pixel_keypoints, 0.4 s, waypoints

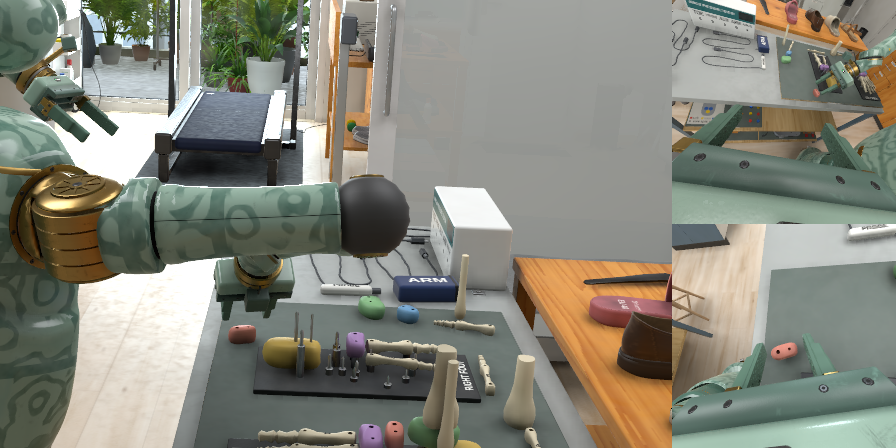R -138 133 1531, -19 55 82, 97 -3 25, 52. L -413 -161 1716, 76 65 -3, -19 18 -97, 110. Base. Camera 635, 6 -96 -28

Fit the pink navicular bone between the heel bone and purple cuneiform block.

R421591506384651503430646506 L209293500 B500500500
